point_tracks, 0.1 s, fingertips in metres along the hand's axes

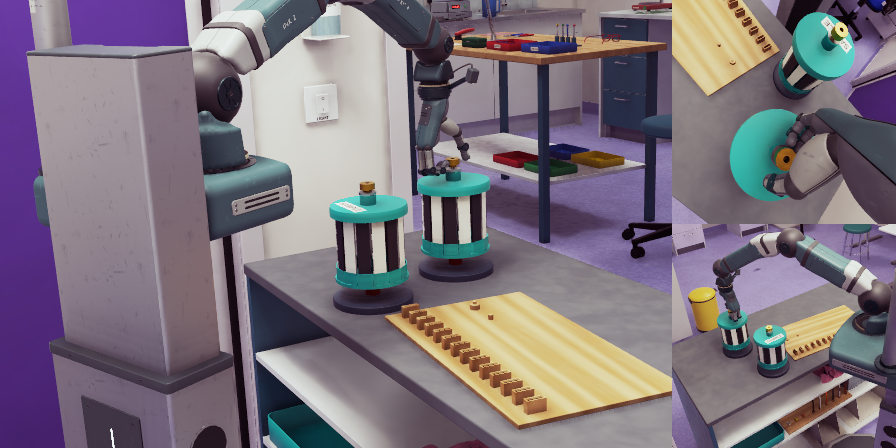R 235 -118 2007, 58 67 47, -67 72 -19, 30, tips 15 23 124, 23 67 96, 4 69 101. Base. Camera 628, -6 -97 -25
0: (421.7, 119.1, 1.951)
1: (463.3, 153.7, 2.011)
2: (446.7, 171.9, 2.002)
3 thumb: (0.015, 0.023, 0.124)
4 index: (0.023, 0.067, 0.096)
5 middle: (0.004, 0.069, 0.101)
base: (0.000, 0.000, 0.000)

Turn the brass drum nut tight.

0: (427.6, 119.5, 1.940)
1: (462.1, 153.4, 2.017)
2: (448.6, 171.9, 2.000)
3 thumb: (0.015, 0.023, 0.125)
